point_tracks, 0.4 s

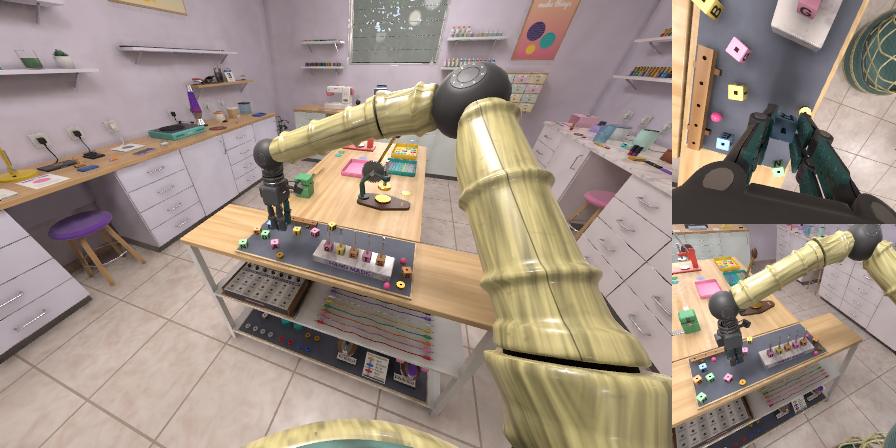R -187 -8 765, 0 81 59, -28 56 -78, 27. Base. Head -12 36. Camera 578, 0 -81 -59
0: (274.8, 189.2, 0.694)
1: (283.5, 217.0, 0.783)
2: (277.0, 224.7, 0.747)
base: (0.000, 0.000, 0.000)
head: (-0.209, 0.627)

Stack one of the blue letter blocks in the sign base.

0: (301.9, 178.7, 0.653)
1: (306.4, 211.5, 0.731)
2: (303.8, 214.7, 0.716)
